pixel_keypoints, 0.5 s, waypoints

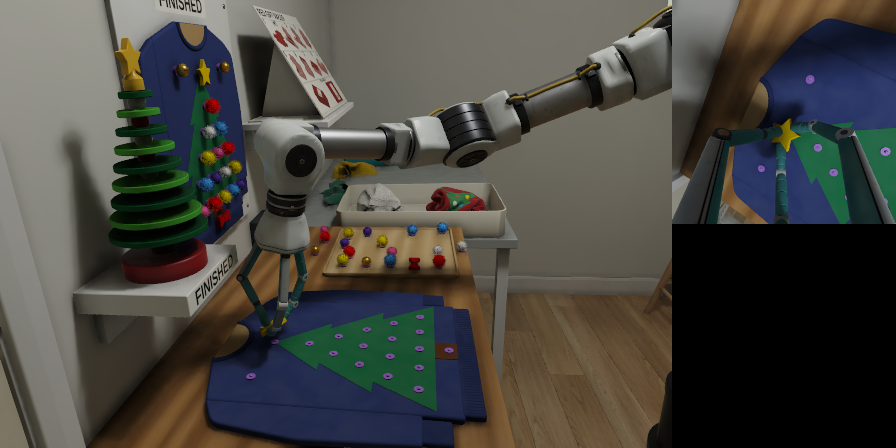R -106 165 808, -15 92 37, 97 21 -15, 17, tips 0 -9 196, 16 8 199, -18 4 198. Base. Camera 1281, -6 -94 -32

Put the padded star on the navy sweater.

R446565509431658502445661508t500501500i482497494m517497495 B500501500
